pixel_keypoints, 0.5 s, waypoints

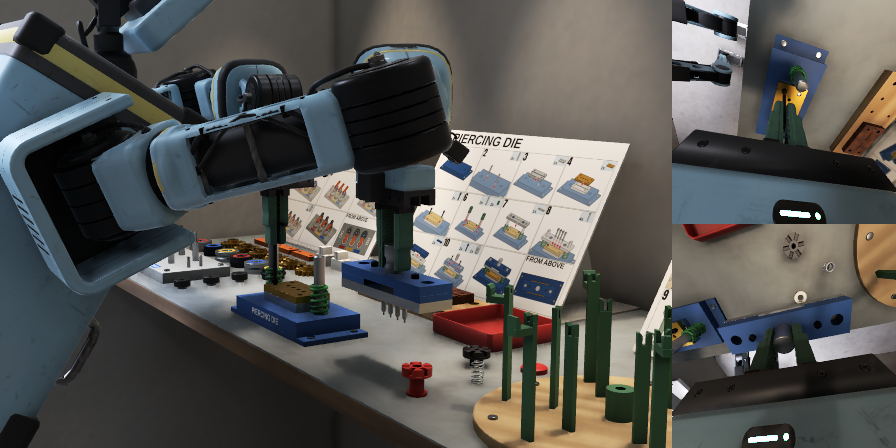R 74 44 1290, 1 99 15, 51 13 -85, 24. L -91 18 1549, 0 99 16, 84 -9 54, 4. Base. Camera 384, 0 -99 -15

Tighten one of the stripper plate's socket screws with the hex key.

R556402499552542492561545507 L436400501442518493432517508 B500500500
